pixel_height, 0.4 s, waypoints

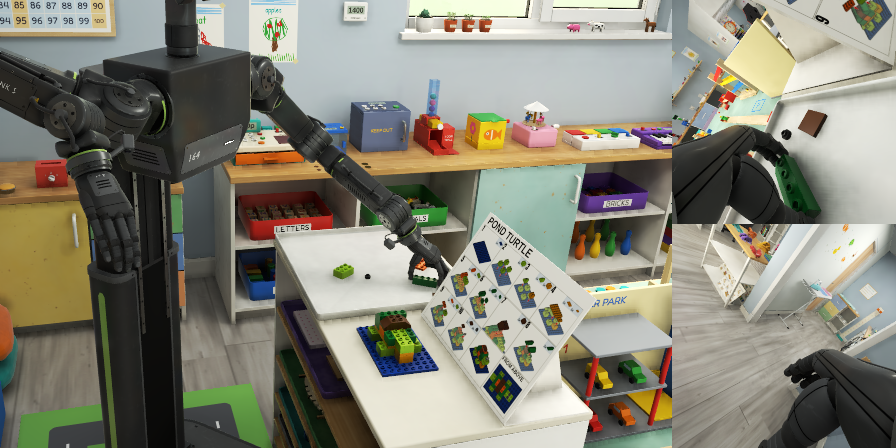R -301 489 992, -1 100 0, 63 1 -78, 81, tips 13 -10 103, 18 89 104, 3 90 105, -11 90 102, -24 88 86. L 280 887 1709, 4 99 13, -96 0 28, 63, tips 13 -1 105, 20 -78 106, 5 -75 105, -8 -34 55, -18 -32 50. Base. Camera 910, 2 40 92, 100 -5 0

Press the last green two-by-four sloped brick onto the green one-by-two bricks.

R117248421t500500500 L425276028500500500479t503453488i499527497m499525494r500500497l501499496 B500500500
